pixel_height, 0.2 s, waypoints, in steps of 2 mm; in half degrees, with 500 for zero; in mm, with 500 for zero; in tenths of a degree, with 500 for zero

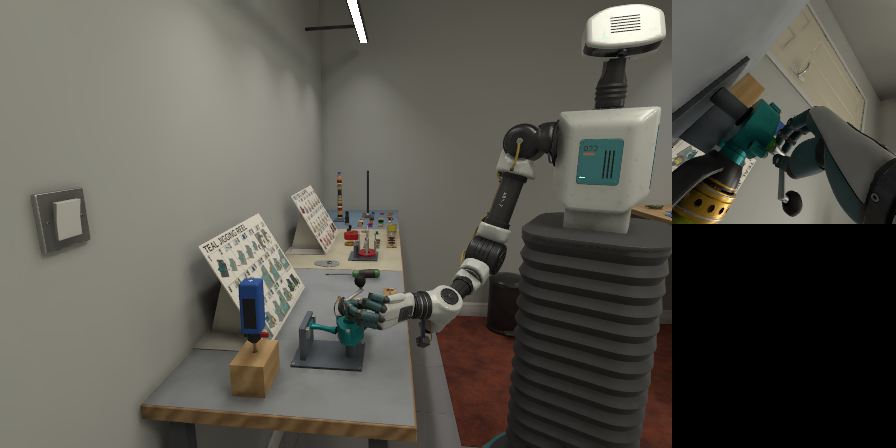R 27 371 823, -93 -16 33, -34 3 -94, 8, tips 15 34 125, 24 59 125, 6 56 126, -10 43 56, -22 42 51. Base. Camera 1300, 0 21 98, 100 2 0

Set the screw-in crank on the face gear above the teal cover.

R351305465500501502492t503523492i497488495m499490495r500500500l501499500 B500500500
